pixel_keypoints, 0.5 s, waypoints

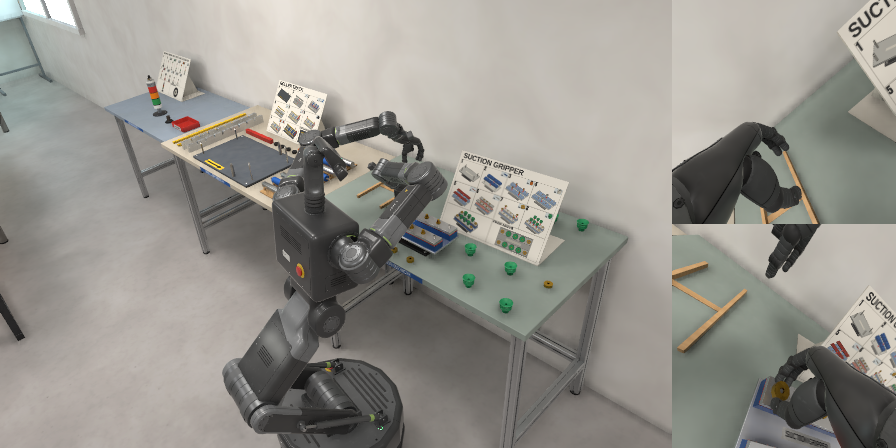R 270 -74 2071, 10 83 55, 83 -38 41, 20, tips 16 29 124, 25 63 125, 7 65 125, -10 43 56, -22 42 51. L 310 -256 2172, 11 83 55, -79 41 -45, 53, tips 15 -13 124, 23 -81 125, 7 -81 125, -10 -40 66, -21 -39 59. Base. Camera 2066, -11 -83 -55

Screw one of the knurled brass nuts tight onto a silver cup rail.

R568428498564473495573464500t499493500i500506500m500506500r500500502l500500500 L574364500569408501580401499t500499500i500500500m500500500r500499499l500500500 B500500500
